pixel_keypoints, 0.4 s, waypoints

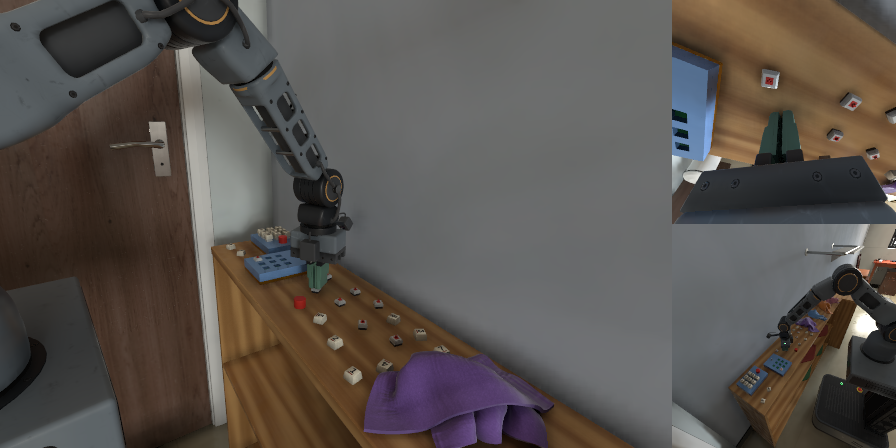R -36 111 674, -2 96 28, 93 12 -36, 3. Base. Camera 318, 2 -96 -28

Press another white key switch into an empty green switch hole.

R480481496475568495483570497 B500500500
